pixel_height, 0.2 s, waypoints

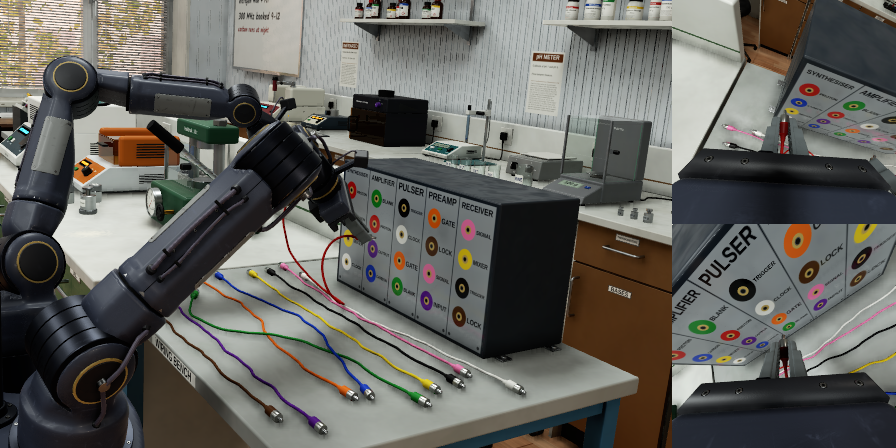R 70 329 1400, 59 70 41, 15 40 -90, 12. L -35 274 1590, 61 70 37, 65 -18 -74, 12. Base. Camera 496, 1 22 98, 100 -7 0

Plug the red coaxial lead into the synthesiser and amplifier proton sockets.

R355221180507483499488 L315177234499511498489 B500500500
